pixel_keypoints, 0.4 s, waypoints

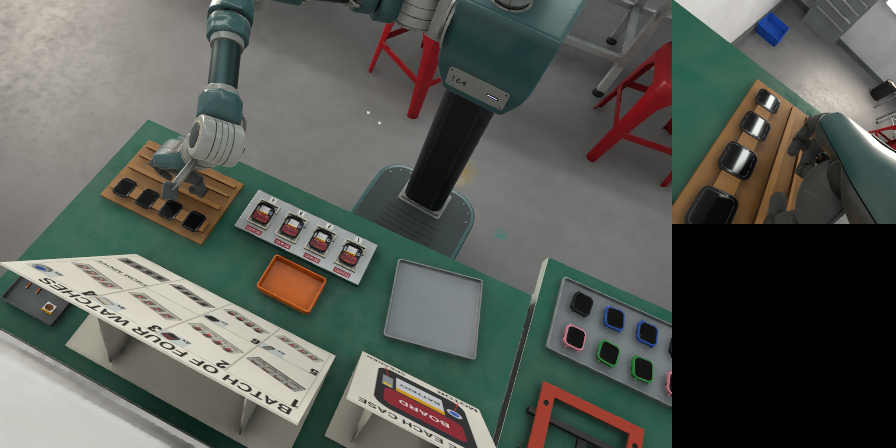R -303 -74 915, -8 47 88, -87 -46 16, 26, tips 16 18 107, 16 75 108, 6 43 74, -9 40 66, -21 39 59. Base. Camera 827, 9 -48 -87

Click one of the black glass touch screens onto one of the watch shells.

R287377507316442506295425506t500500500i500500500m500500500r500500500l499500499 B500500500
